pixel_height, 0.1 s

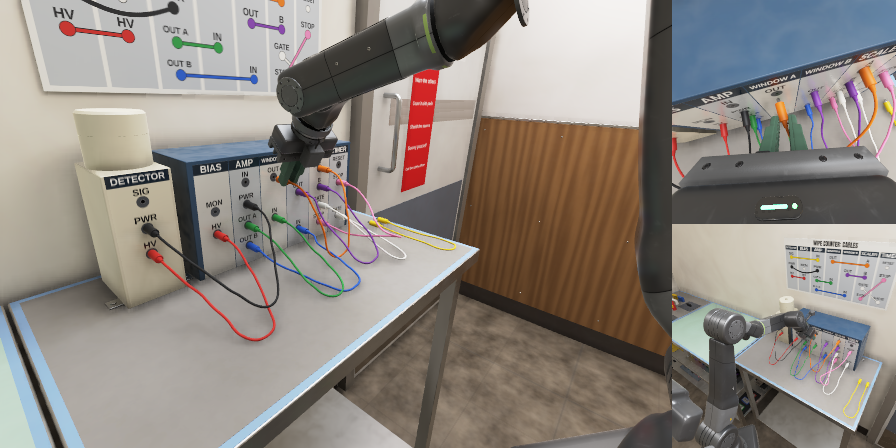R -88 163 669, -35 81 47, 80 0 60, 12. Base. Camera 345, 1 36 93, 100 -3 0

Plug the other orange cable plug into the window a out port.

R287177182500500500488
